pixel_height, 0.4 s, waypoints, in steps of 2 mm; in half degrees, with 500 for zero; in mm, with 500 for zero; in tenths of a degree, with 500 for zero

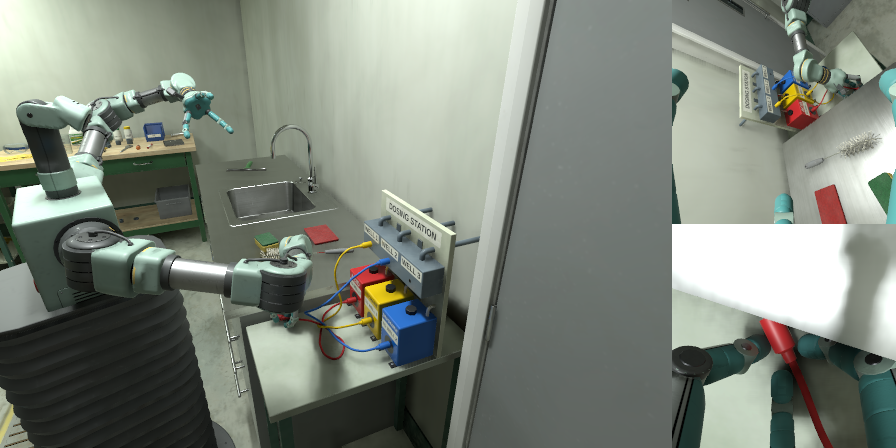R -170 713 880, -22 98 0, 97 22 12, 25, tips 0 -20 147, 18 10 146, -18 9 146. L -404 188 1200, 57 38 -73, -81 43 -40, 142, tips 0 82 147, 71 -41 147, -71 -41 147. Base. Camera 1580, -1 42 91, 100 2 0

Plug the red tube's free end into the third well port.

R282319431500500501491t500504500i497499501m505499501 L209120696500500500500 B500500500
